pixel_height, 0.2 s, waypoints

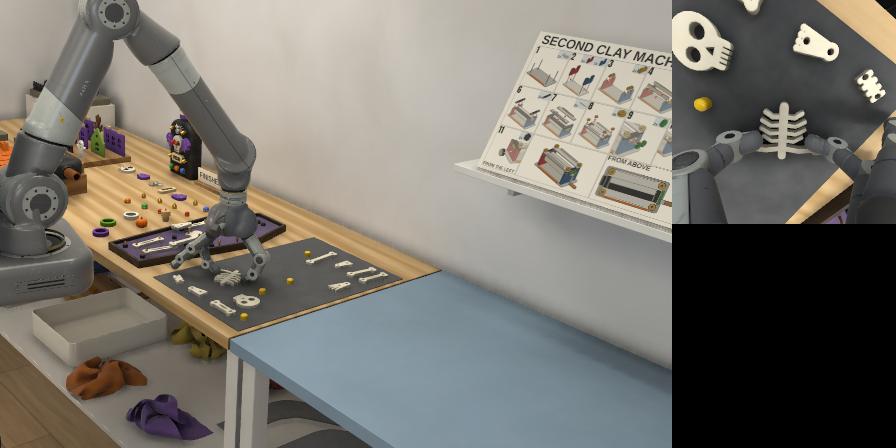R -181 778 1789, 0 100 0, -94 0 34, 51, tips 0 -38 160, 30 124 157, 0 36 162, -30 125 157. Base. Camera 786, 3 34 94, 100 -7 0

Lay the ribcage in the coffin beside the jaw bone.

R229274009500500500499t500500500i500500501m500498498r500500500 B500500500
